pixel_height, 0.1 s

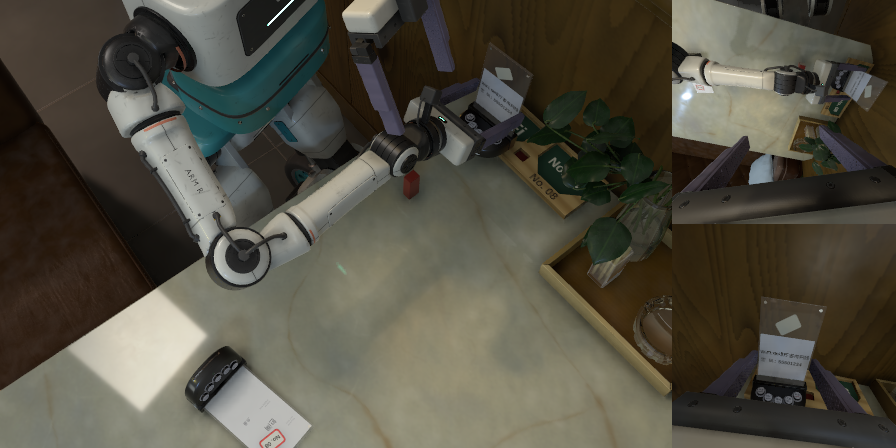R 210 1096 819, 71 36 61, 65 0 -76, 95. L 62 829 641, 29 91 -31, 54 12 83, 128. Base. Camera 1216, -6 88 47, 100 6 0

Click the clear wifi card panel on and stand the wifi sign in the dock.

R505094116505505494490 L419092387 B500500500
